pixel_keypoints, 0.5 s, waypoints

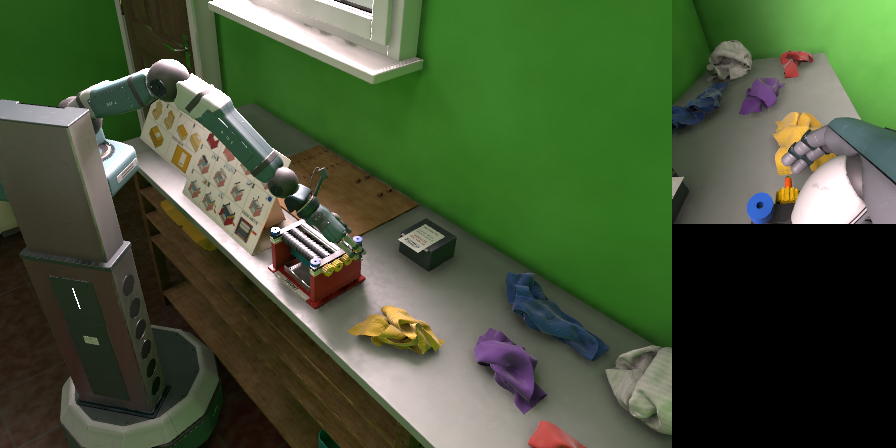R 45 41 1426, 59 37 72, 38 66 -64, 69, tips 15 11 124, 20 94 124, 5 96 124. Base. Camera 1890, 2 -80 -59

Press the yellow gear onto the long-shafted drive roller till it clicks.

R486488508507500505519529512t500500500i501487502m499487501 B501500500
